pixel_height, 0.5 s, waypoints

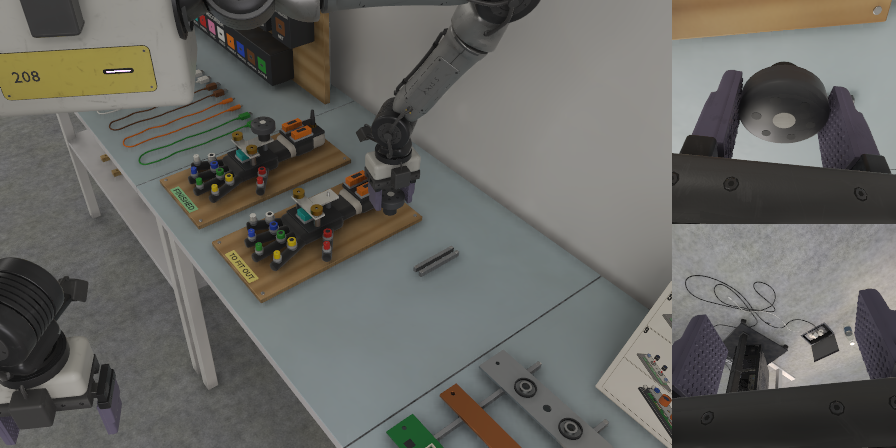R -295 622 386, 0 100 0, 99 0 12, 94. L 105 836 1014, 1 100 0, 94 -1 35, 55. Base. Camera 958, 0 67 74, 100 1 0

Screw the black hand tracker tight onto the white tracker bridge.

R062417336 L332174135500470501490 B500500500
